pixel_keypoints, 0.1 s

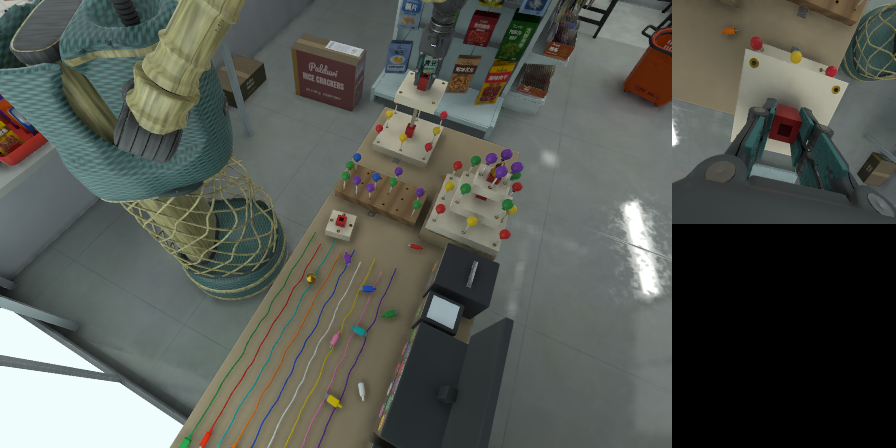R 280 -457 995, -3 51 86, -90 -39 20, 29. Base. Camera 1704, 2 -51 -86

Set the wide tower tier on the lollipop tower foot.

R598226504590285507584282501 B500500500
